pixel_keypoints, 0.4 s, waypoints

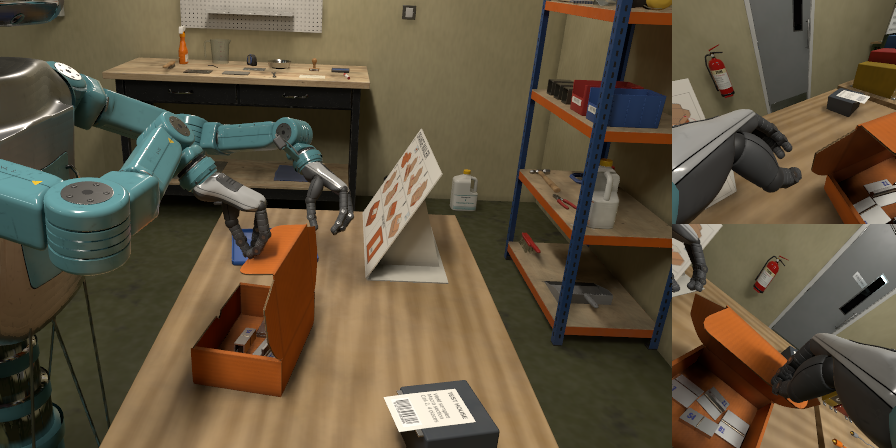R -143 41 1026, 10 93 35, 98 -3 -22, 0, tips 14 42 124, 21 49 125, 4 50 124. L -23 4 1252, -15 97 -21, -98 -12 16, 26, tips 15 -26 124, 21 -68 126, 4 -67 125. Base. Camera 657, 4 -93 -38

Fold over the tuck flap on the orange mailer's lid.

R411463510415563510427563510t503511496i500494497m500499500 L497418500t500500500i500501499m500500501 B500500500
